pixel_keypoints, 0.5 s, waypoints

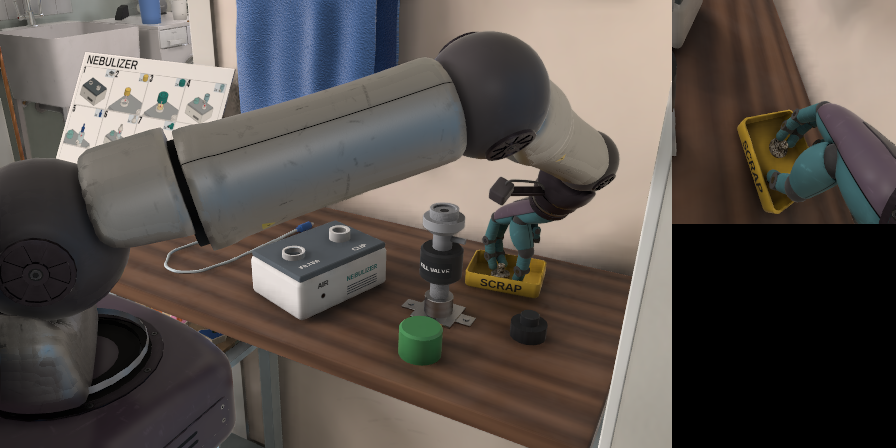R 263 69 983, 1 92 40, -32 -38 87, 37, tips 15 23 124, 24 76 125, 6 75 124, -10 40 62, -22 39 56. Base. Camera 489, -1 -91 -41

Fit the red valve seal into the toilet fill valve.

R678456500680577502661555498i500495501m500496501r500500504l500500504 B500500500
